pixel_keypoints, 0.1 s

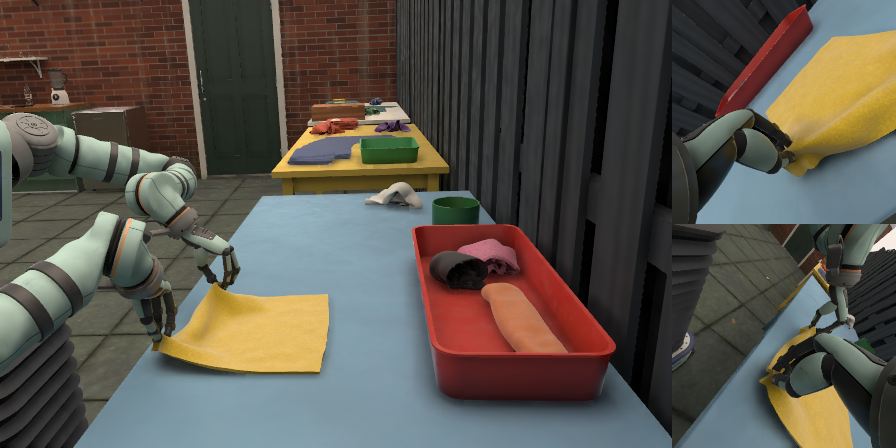R -267 167 811, 5 95 30, 12 -30 95, 0, tips 13 36 103, 19 47 104, 3 47 104. L -215 112 986, 9 96 28, -100 7 7, 0, tips 11 -35 103, 19 -47 105, 3 -48 105. Base. Camera 425, -4 -96 -29

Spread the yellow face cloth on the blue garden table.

R313554501322670501327660501t502518491i498487494m501495497 L374497501t505480491i498515493m501507497
